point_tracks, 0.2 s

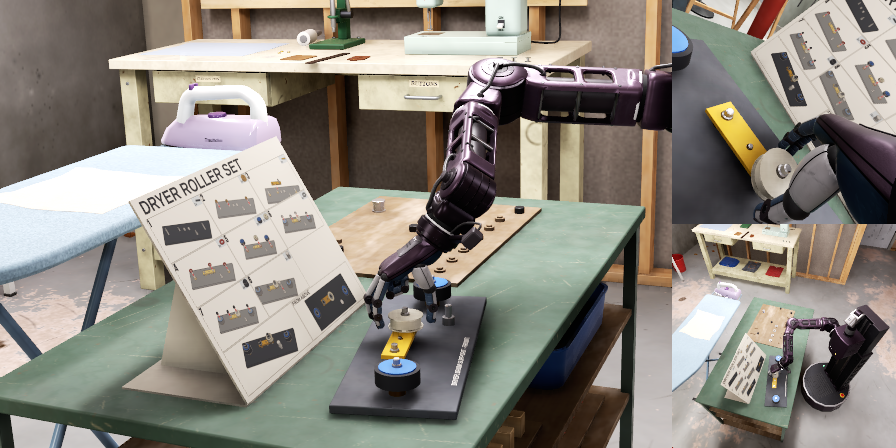R 97 133 1592, 5 96 27, -100 6 -3, 60, tips 12 1 104, 20 74 106, 6 74 106, -9 35 49, -19 35 44. Base. Camera 609, -5 -96 -27
0: (400.0, 235.4, 1.559)
1: (430.9, 314.5, 1.593)
2: (374.9, 318.1, 1.590)
3: (0.012, 0.001, 0.104)
4: (0.020, 0.074, 0.106)
5: (0.006, 0.074, 0.106)
6: (-0.009, 0.035, 0.049)
7: (-0.019, 0.035, 0.044)
base: (0.000, 0.000, 0.000)

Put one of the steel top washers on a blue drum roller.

0: (399.8, 233.8, 1.559)
1: (430.5, 312.9, 1.593)
2: (374.9, 316.5, 1.590)
3: (0.013, 0.004, 0.104)
4: (0.020, 0.075, 0.105)
5: (0.005, 0.075, 0.106)
6: (-0.009, 0.035, 0.053)
7: (-0.018, 0.033, 0.047)
